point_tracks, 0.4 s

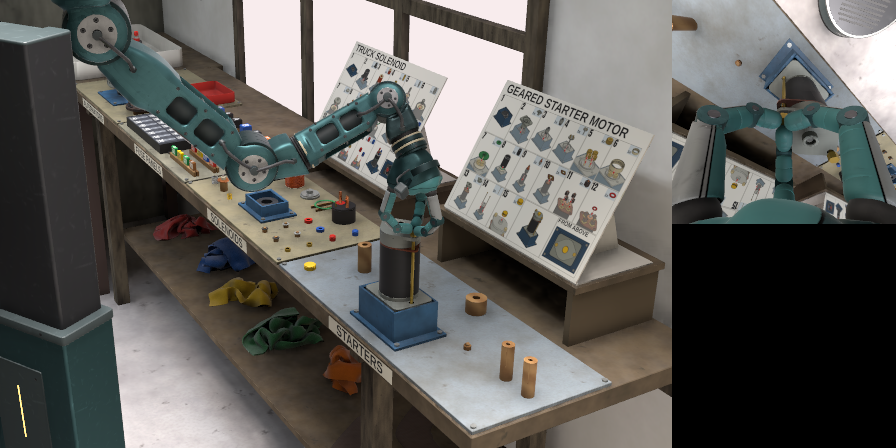R 140 18 1802, 1 91 41, -66 -30 68, 5, tips 0 -12 136, 8 5 134, -9 5 134. Base. Camera 951, 0 -92 -40
0: (413.9, 170.9, 1.752)
1: (417.3, 234.8, 1.793)
2: (407.5, 230.6, 1.810)
3: (0.000, -0.012, 0.136)
4: (0.008, 0.005, 0.134)
5: (-0.009, 0.005, 0.134)
base: (0.000, 0.000, 0.000)

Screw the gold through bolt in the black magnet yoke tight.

0: (414.5, 169.1, 1.752)
1: (417.6, 234.0, 1.790)
2: (407.2, 228.5, 1.812)
3: (0.000, -0.012, 0.137)
4: (0.012, 0.007, 0.138)
5: (-0.012, 0.007, 0.138)
